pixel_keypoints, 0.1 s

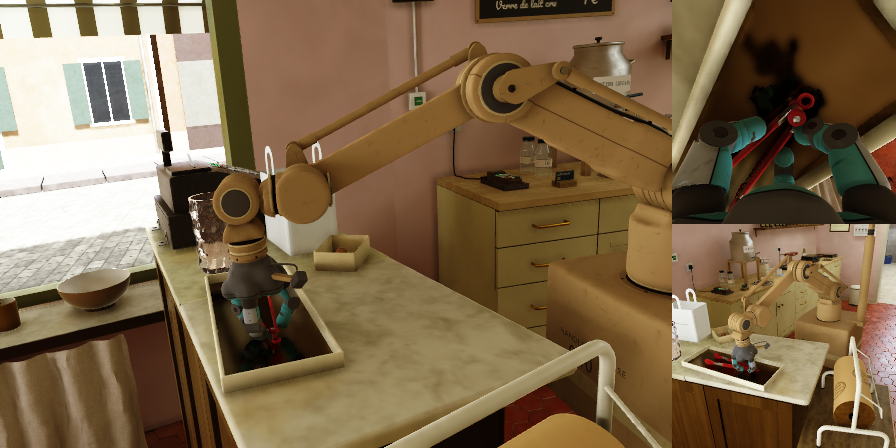R -121 166 885, 14 95 28, -90 24 -36, 32, tips 0 -32 120, 20 12 116, -21 12 117. Camera 410, -7 -96 -26

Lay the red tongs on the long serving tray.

R413540498449630503403652492t500490499i513508503m486509502
